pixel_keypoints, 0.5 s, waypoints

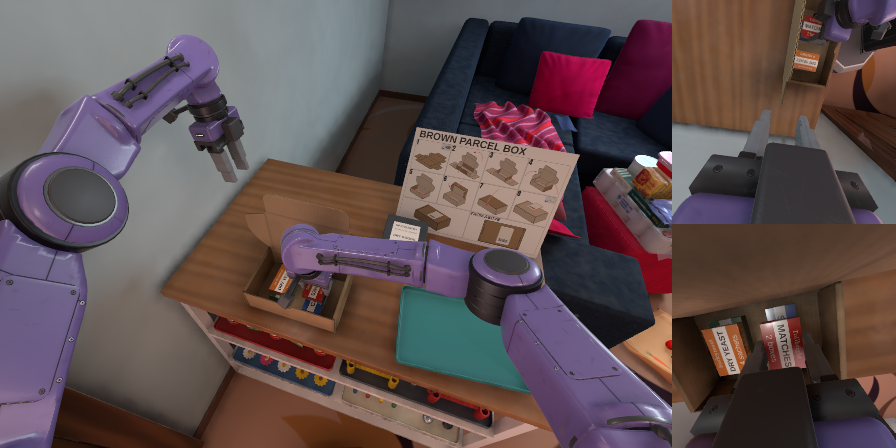R -50 153 754, 7 51 86, 95 23 -22, 51. L -217 -117 655, 14 72 68, -32 68 -66, 38. Base. Head -2 48. Camera 1529, 0 -67 -75

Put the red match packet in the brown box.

R474572532465591529496605526 L377339500 B500500500 E499500
